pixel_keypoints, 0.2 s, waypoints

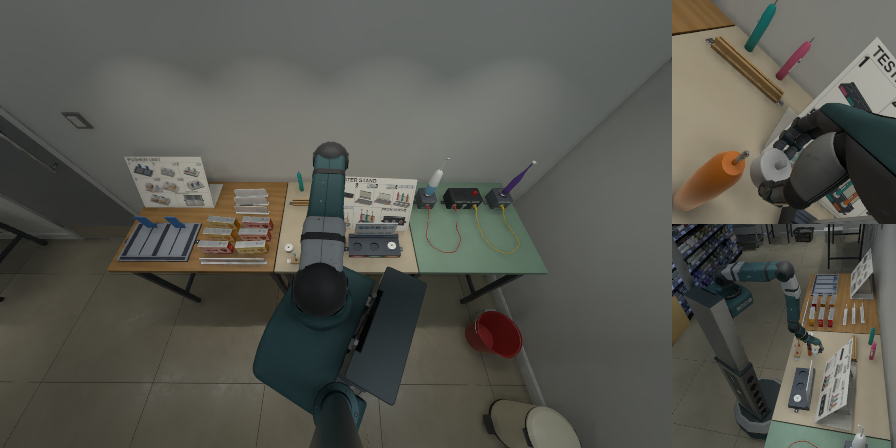R -22 23 1156, 0 53 85, 6 -84 53, 38, tips 16 20 124, 24 73 125, 7 73 125. Base. Head -64 57. Camera 1098, 0 -54 -84

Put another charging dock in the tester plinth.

R507505481506529486507519479t501512498i499493499m500494499 B501500500
